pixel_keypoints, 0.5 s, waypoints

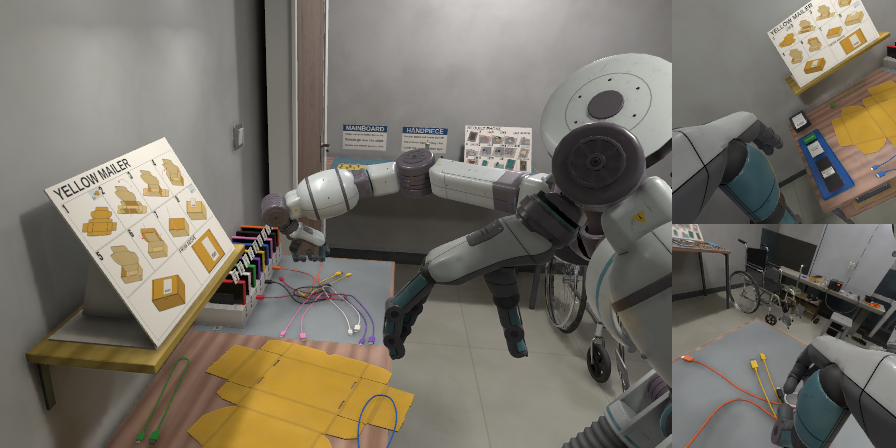R -90 127 1743, -8 81 58, 99 1 12, 6, tips 24 39 133, 26 77 135, 8 54 93. L 146 140 626, -2 94 35, 100 4 -6, 119, tips 21 14 152, 30 -130 154, 6 -130 154. Base. Camera 825, 2 -94 -35

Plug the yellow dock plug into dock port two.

R484517533484559533488560529t500500500i500501500m500500500 L630535500 B500500500
